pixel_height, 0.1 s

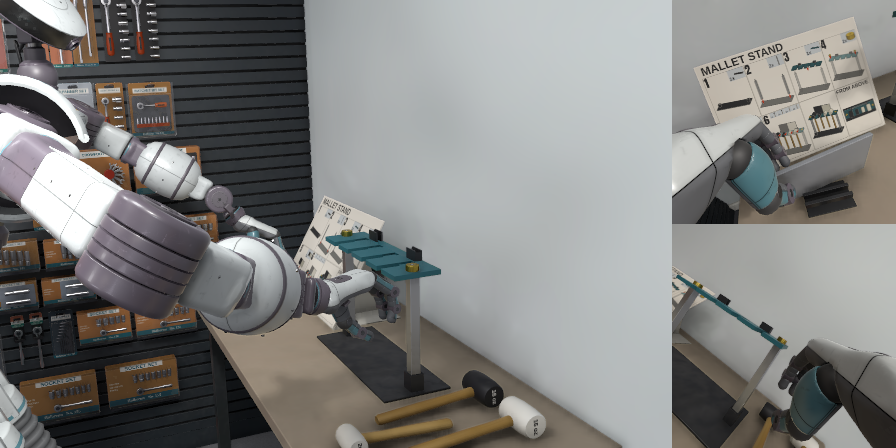R 58 490 1304, 46 82 34, 67 -57 48, 34, tips 21 31 153, 30 85 155, 6 85 154. L -226 586 2061, 10 96 -25, -92 0 -39, 28, tips 22 -34 153, 30 -82 155, 6 -83 154. Base. Camera 693, -1 22 98, 100 4 0

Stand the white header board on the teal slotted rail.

R375322203500500500500t500500500i500500500m500500500 L267267106500500500501t500501500i500500500m500500500 B500500500
